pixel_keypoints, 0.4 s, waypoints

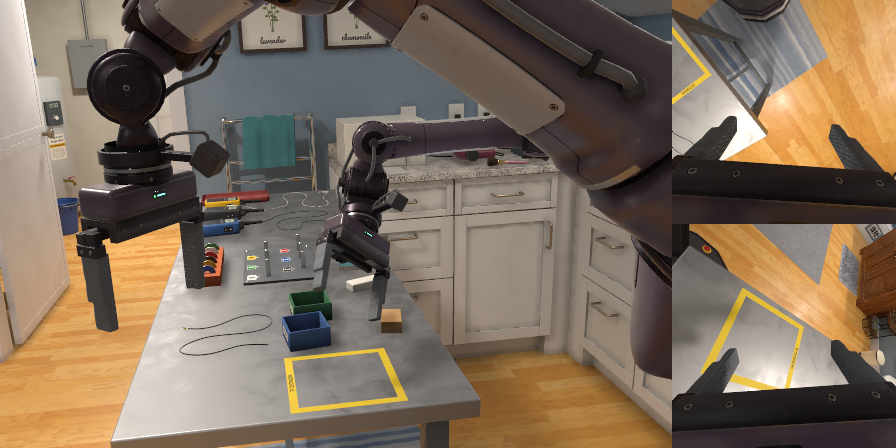R 19 113 954, -15 85 -51, -70 -45 -55, 110. L -185 73 637, 4 96 26, -50 25 -83, 110. Camera 472, -4 -96 -26

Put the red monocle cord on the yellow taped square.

R495496467517617514464603485 L303433500267642500362576500
